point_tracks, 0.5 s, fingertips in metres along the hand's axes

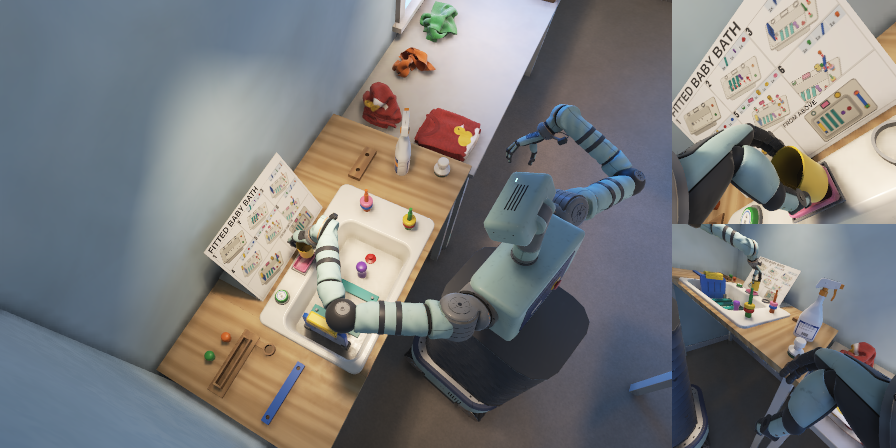R 653 -224 1634, -4 80 60, -97 -18 18, 56, tips 13 5 105, 18 73 105, 4 73 106. L -106 71 1571, 8 47 88, 96 19 -19, 50, tips 12 -8 105, 17 -70 105, 3 -70 105. Base. Camera 1597, -8 -47 -88
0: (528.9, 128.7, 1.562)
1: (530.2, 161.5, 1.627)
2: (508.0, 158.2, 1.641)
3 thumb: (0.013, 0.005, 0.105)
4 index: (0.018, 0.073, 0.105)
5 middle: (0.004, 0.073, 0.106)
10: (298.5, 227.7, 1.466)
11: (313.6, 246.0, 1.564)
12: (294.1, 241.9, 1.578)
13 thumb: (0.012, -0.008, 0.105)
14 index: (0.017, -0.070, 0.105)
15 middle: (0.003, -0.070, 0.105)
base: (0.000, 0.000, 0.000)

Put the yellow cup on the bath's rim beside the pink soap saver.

0: (528.9, 128.7, 1.562)
1: (530.2, 161.5, 1.628)
2: (507.9, 158.1, 1.642)
3 thumb: (0.013, 0.005, 0.104)
10: (311.5, 201.7, 1.517)
11: (322.7, 222.0, 1.615)
12: (309.1, 216.0, 1.631)
13 thumb: (0.012, -0.022, 0.104)
14 index: (0.017, -0.061, 0.105)
15 middle: (0.004, -0.065, 0.104)
